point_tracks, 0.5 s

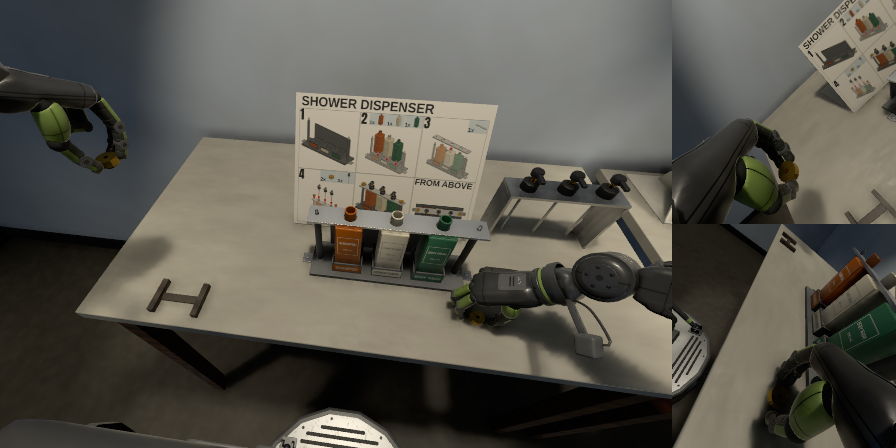R 274 179 574, 0 65 76, -93 -28 25, 40, tips 15 19 124, 24 75 126, 6 74 125, -10 40 66, -21 39 60. L -330 -96 420, 0 64 77, -29 73 -61, 19, tips 14 -29 124, 24 -63 125, 7 -64 125, -10 -43 56, -22 -42 51. Base. Head 7 50. Camera 570, 0 -64 -77
0: (502.1, 284.8, 0.482)
1: (492.1, 320.5, 0.566)
2: (459.8, 309.3, 0.581)
3: (0.015, 0.019, 0.124)
4: (0.024, 0.075, 0.126)
5: (0.006, 0.074, 0.125)
6: (-0.010, 0.040, 0.066)
7: (-0.021, 0.039, 0.060)
10: (39.0, 67.8, 0.328)
11: (93.0, 164.0, 0.408)
12: (114.2, 147.7, 0.432)
13: (0.014, -0.029, 0.124)
14: (0.024, -0.063, 0.125)
15: (0.007, -0.064, 0.125)
16: (-0.010, -0.043, 0.056)
17: (-0.022, -0.042, 0.051)
base: (0.000, 0.000, 0.000)
head: (0.122, 0.873)

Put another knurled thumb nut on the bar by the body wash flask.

0: (502.9, 284.4, 0.481)
1: (492.9, 320.2, 0.565)
2: (460.3, 309.0, 0.580)
6: (-0.010, 0.040, 0.065)
10: (39.1, 67.5, 0.328)
11: (97.4, 160.6, 0.413)
12: (110.4, 150.6, 0.428)
13: (0.017, -0.046, 0.119)
14: (0.023, -0.054, 0.122)
15: (0.006, -0.055, 0.122)
16: (-0.011, -0.042, 0.057)
